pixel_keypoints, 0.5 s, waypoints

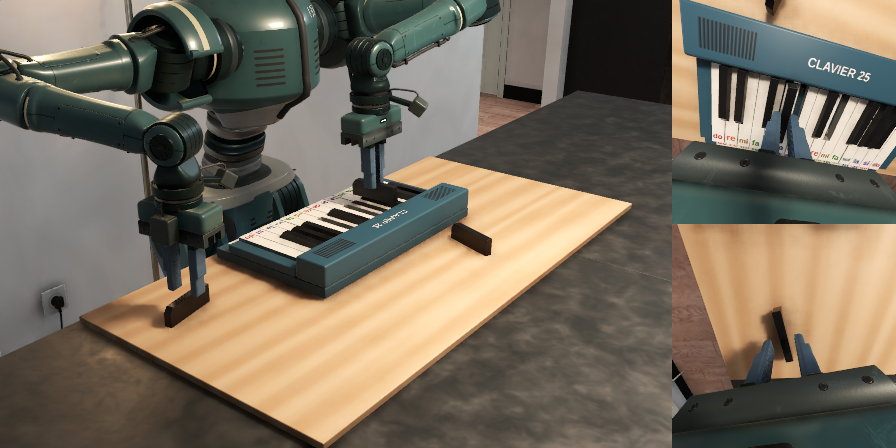R -209 83 1147, 1 92 39, 88 18 -44, 30. L 64 -76 1406, 5 93 36, -63 31 -71, 11. Base. Camera 587, -1 -92 -40

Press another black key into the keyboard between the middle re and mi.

R344482505345597499357603510 L535349505533453509540448503 B500500500
